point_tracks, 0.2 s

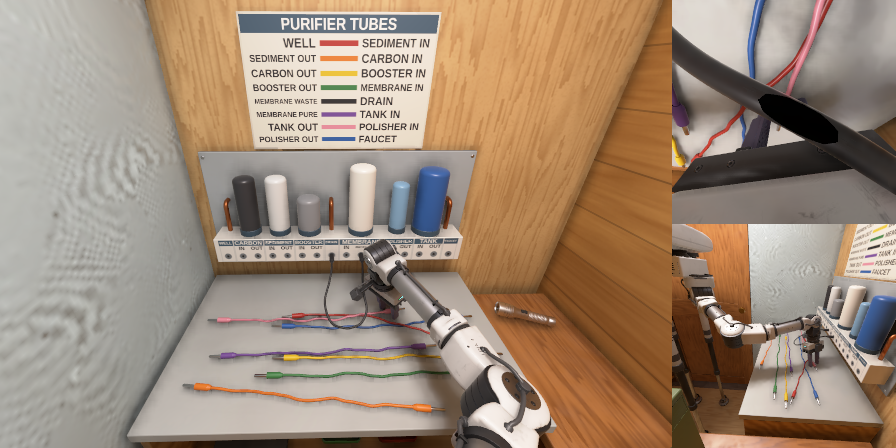R 154 249 817, 21 77 60, -60 -38 70, 38. Base. Head 0 28. Camera 618, 0 -88 -47
0: (383.3, 281.9, 0.745)
1: (395.3, 314.7, 0.797)
2: (380.6, 302.8, 0.838)
base: (0.000, 0.000, 0.000)
head: (-0.001, 0.489)

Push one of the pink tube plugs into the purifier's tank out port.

0: (383.2, 282.7, 0.747)
1: (390.2, 311.4, 0.812)
2: (385.1, 307.3, 0.826)
head: (0.001, 0.490)
